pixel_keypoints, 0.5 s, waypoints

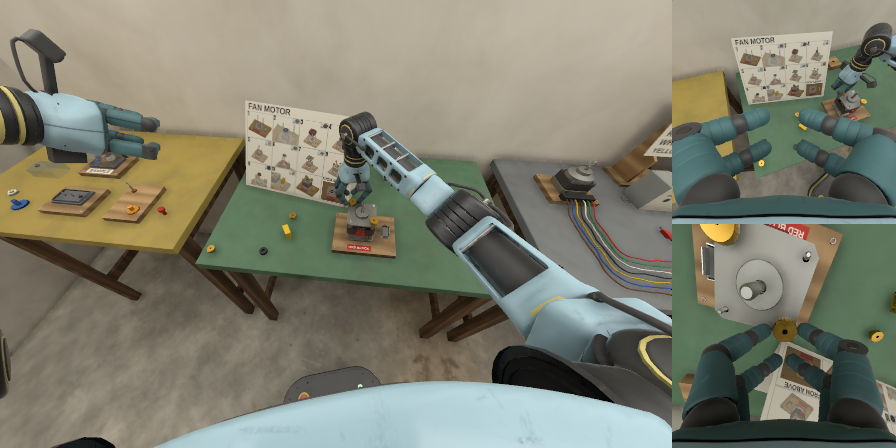R 49 -85 698, -1 61 80, -98 13 -12, 26, tips 18 -21 130, 19 21 131, -19 9 127, -19 -9 127. L -302 -152 375, 35 -24 90, 90 34 -26, 24, tips 19 20 109, 19 -20 109, -19 -20 109, -19 20 109. Base. Camera 1443, 0 -61 -79

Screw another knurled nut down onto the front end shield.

R512417482510458497510471472t500504501i500496500m500508504r500492504 L212345498t500500500i500500500m500500500r500500500
